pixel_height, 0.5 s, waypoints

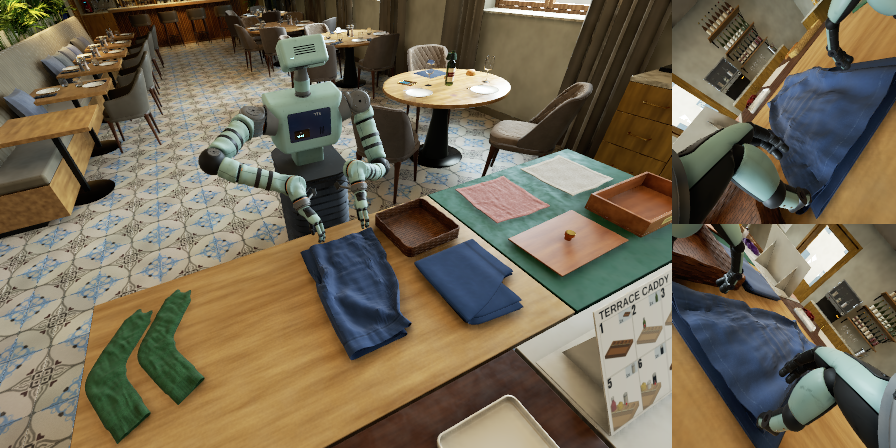R -118 782 927, 6 99 -15, 56 -16 -82, 51, tips 13 8 105, 18 71 105, 3 71 105. L 50 783 998, 5 99 -15, -22 16 96, 52, tips 13 -7 105, 18 -72 105, 3 -71 105. Base. Camera 853, -4 62 78, 100 6 0

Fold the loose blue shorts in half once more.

R317248016505503500500t500500500i500500500m500500500 L361232017504494502500t500500500i500500501m500499500 B500500500
